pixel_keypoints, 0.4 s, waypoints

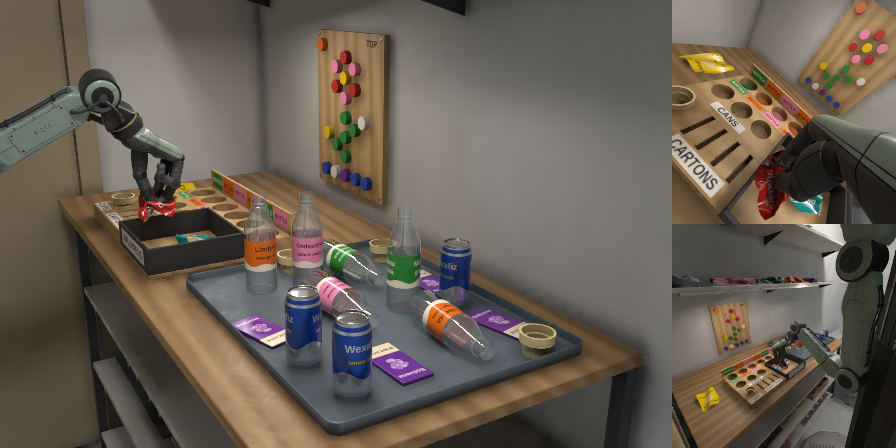R -377 -53 1524, -5 96 28, 76 -14 64, 0, tips 19 46 149, 30 59 150, 8 55 149, -13 52 67. Base. Camera 523, 0 -95 -31

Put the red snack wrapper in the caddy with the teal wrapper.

R328428472328515475336511475t502517494i498492497m499495497r500500500
